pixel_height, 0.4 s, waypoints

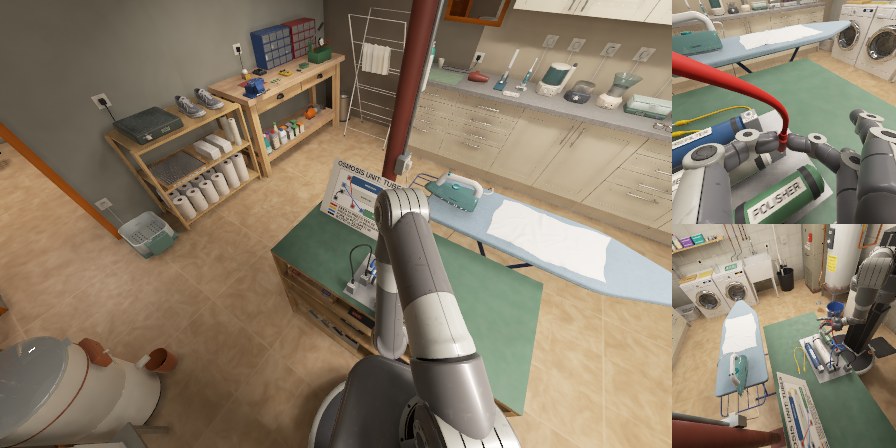R 363 873 324, 77 45 45, 45 11 -89, 6, tips 0 -18 157, 30 94 176, 0 12 159, -30 95 176. Base. Camera 996, 0 76 65, 100 0 0

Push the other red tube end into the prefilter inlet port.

R440286147497464500494t500515491m500477486r500500500
